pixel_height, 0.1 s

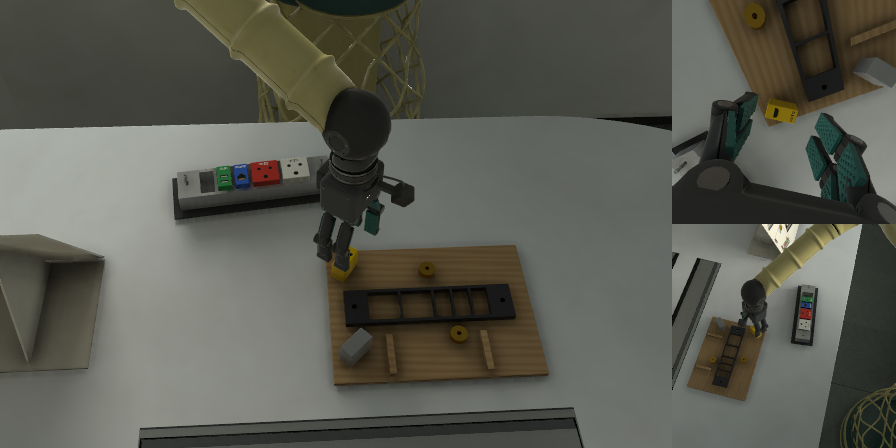R 39 873 644, 0 100 -2, -56 -1 -83, 69. Base. Camera 969, 2 79 61, 100 -2 0

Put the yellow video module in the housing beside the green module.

R352242090501495500500 B500500500
